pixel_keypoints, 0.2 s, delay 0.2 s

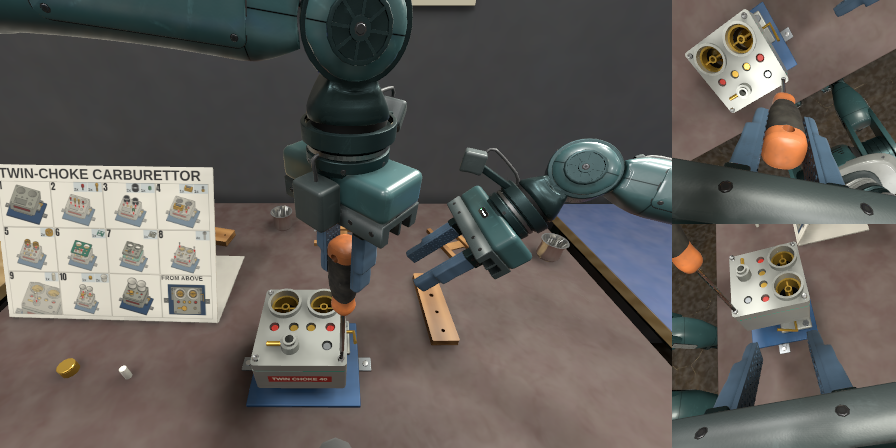R 117 59 419, -72 55 42, 0 -61 79, 43. L 9 44 310, 0 80 60, 71 42 -56, 31. Base. Head 0 37. Camera 519, 0 -80 -60

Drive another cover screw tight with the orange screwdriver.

R665490501 L510399502517560553498564452 B500500500
